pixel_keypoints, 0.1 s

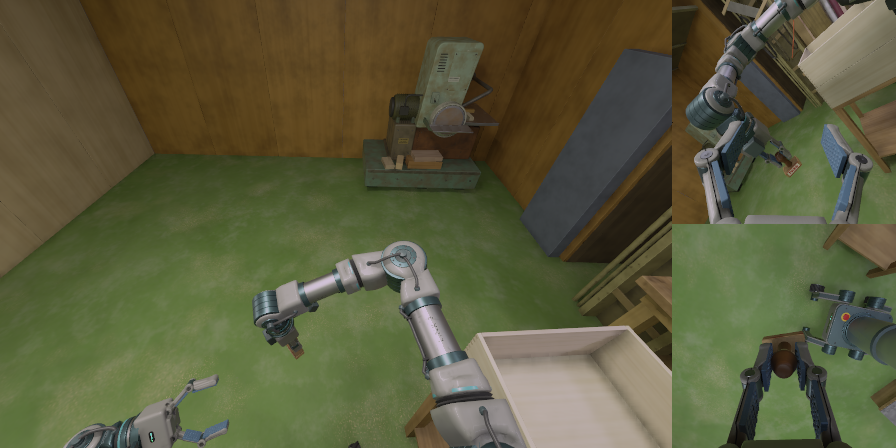R -121 338 747, 15 67 73, 56 55 -62, 24. L -231 356 515, 94 -23 25, 25 97 -4, 80. Base. Head -20 41. Camera 922, 0 -75 -66

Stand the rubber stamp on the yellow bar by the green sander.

R445650500455666496461681504 L316804500 B527495488
